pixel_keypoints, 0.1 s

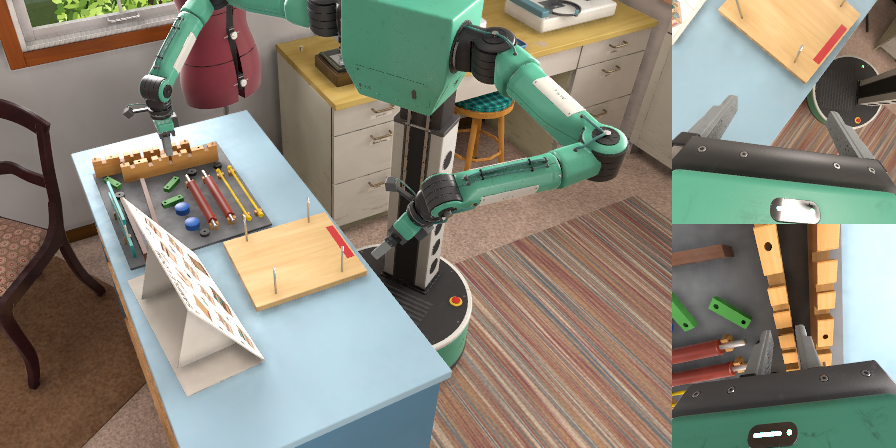R -520 -232 2082, 0 76 65, -41 -59 70, 28. L 127 34 1547, -43 45 78, 57 -54 62, 110. Base. Camera 1267, 0 -76 -65

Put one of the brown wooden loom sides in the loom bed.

R328349510 L581485500
